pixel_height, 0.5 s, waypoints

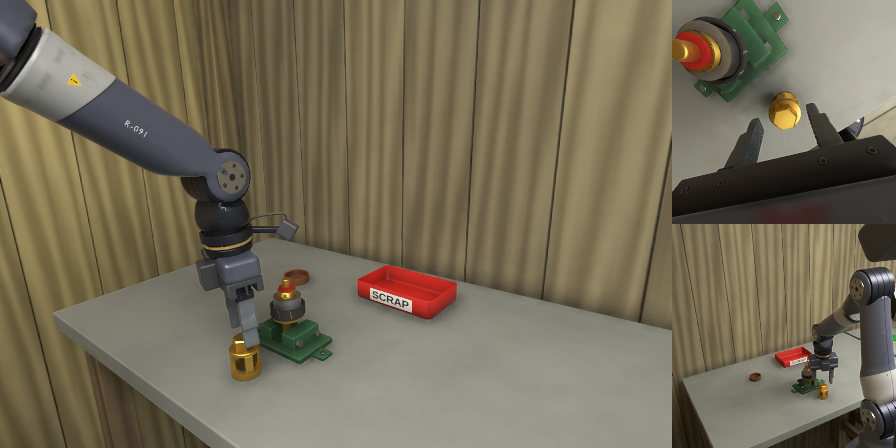R -143 301 542, 7 100 2, 49 -1 -87, 55. Base. Camera 374, -1 27 96, 100 3 0

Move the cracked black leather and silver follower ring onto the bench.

R260283126518506464514
